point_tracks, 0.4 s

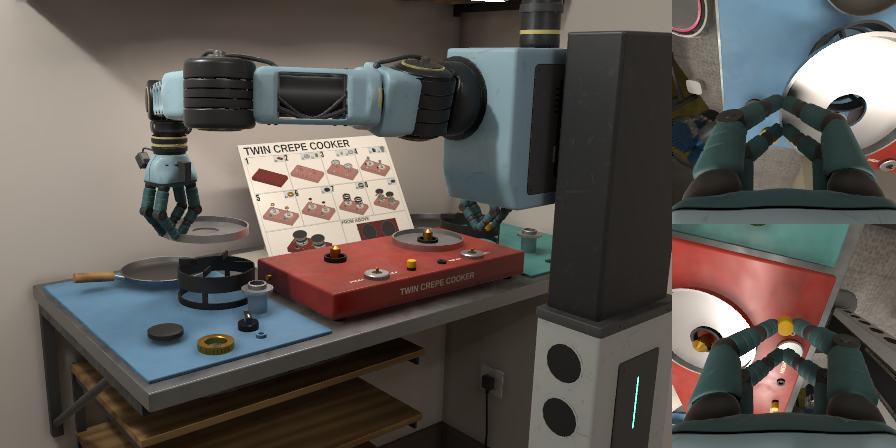R 311 0 1508, 0 97 23, 73 16 -66, 10, tips 19 -11 129, 19 15 131, -19 4 128, -19 -6 128. L -283 10 1236, -2 97 23, 66 -15 73, 0, tips 18 4 129, 19 -7 130, -19 -7 130, -19 4 130. Base. Camera 464, 1 -97 -23
0: (485.5, 166.7, 1.481)
1: (476.4, 222.0, 1.518)
2: (488.8, 224.3, 1.498)
3: (0.019, -0.011, 0.129)
4: (0.019, 0.015, 0.131)
5: (-0.019, 0.004, 0.128)
6: (-0.019, -0.006, 0.128)
10: (169.0, 159.6, 1.209)
11: (175.9, 227.7, 1.243)
12: (166.3, 229.6, 1.229)
13: (0.018, 0.004, 0.129)
14: (0.019, -0.007, 0.130)
15: (-0.019, -0.007, 0.130)
16: (-0.019, 0.004, 0.130)
base: (0.000, 0.000, 0.000)

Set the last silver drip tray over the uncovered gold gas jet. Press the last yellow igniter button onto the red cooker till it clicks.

0: (458.9, 167.9, 1.430)
1: (452.0, 225.6, 1.464)
2: (460.3, 227.2, 1.450)
3: (0.019, 0.016, 0.113)
4: (0.019, -0.028, 0.098)
5: (-0.019, -0.029, 0.100)
6: (-0.019, 0.027, 0.101)
10: (233.9, 152.7, 1.263)
11: (239.6, 218.1, 1.297)
12: (231.1, 219.9, 1.283)
13: (0.019, -0.026, 0.107)
14: (0.019, 0.037, 0.087)
15: (-0.019, 0.036, 0.088)
16: (-0.019, -0.036, 0.089)
base: (0.000, 0.000, -0.001)
